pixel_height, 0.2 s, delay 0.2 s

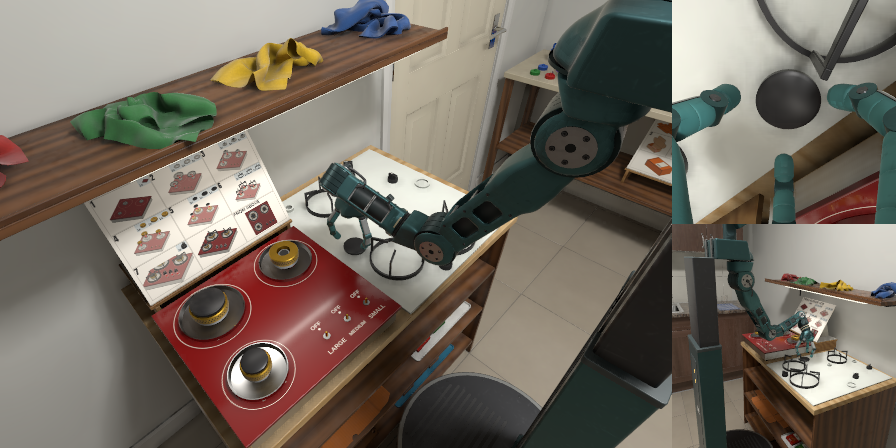R 8 771 807, 0 100 0, -52 0 -85, 77, tips 0 -47 153, 41 24 153, -40 23 153. Base. Camera 834, -4 67 74, 100 6 0

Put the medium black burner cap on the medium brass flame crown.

R354243029499501501501t500500500i501500500m499500500 B500500500
